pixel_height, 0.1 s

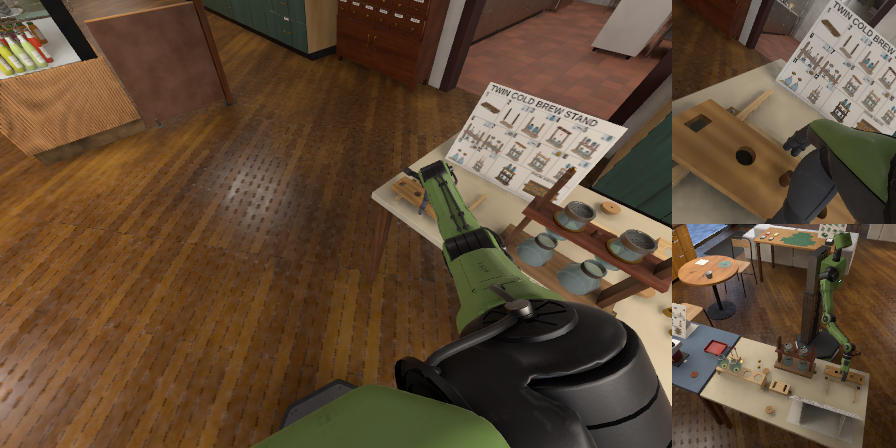R 330 668 614, 0 100 0, 73 0 68, 96, tips 15 -12 123, 24 106 124, 7 106 126, -10 40 66. Base. Head -25 52. Camera 685, 0 79 61, 100 0 0

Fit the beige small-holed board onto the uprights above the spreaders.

R430202017500500500500t501506502i497496502m497497500r500500500 B500500500
